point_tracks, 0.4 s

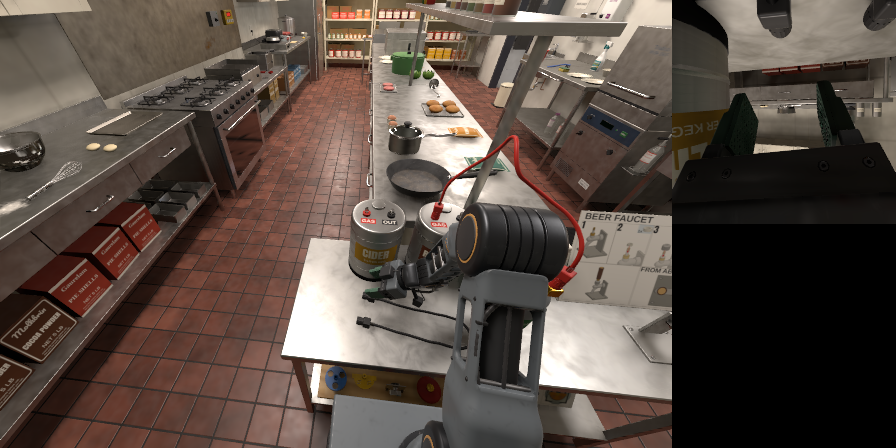R 115 181 768, -70 30 65, -27 73 -63, 58. Base. Camera 1528, 0 -74 -67
0: (407.6, 276.0, 0.690)
1: (374.8, 271.6, 0.793)
2: (370.3, 294.0, 0.743)
base: (0.000, 0.000, 0.000)

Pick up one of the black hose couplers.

0: (404.2, 279.2, 0.717)
1: (373.1, 278.9, 0.815)
2: (369.6, 296.9, 0.770)
